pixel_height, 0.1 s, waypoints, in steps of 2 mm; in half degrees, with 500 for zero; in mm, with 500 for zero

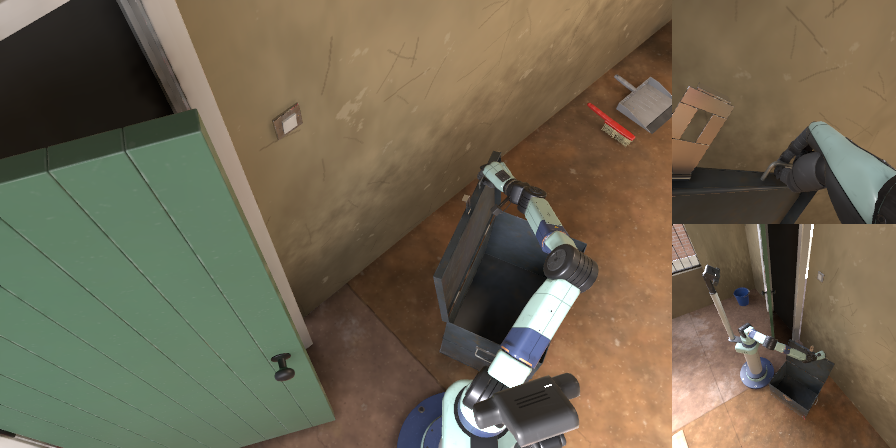R 342 1806 1106, -27 86 43, -46 -51 73, 0, tips 15 41 124, 17 51 126, 6 44 72, -10 40 64, -21 39 58. Camera 2598, -7 88 46, 100 8 0

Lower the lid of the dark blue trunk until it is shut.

R489180397500499500501t502519492i503479491m500500497r500500497l501500499
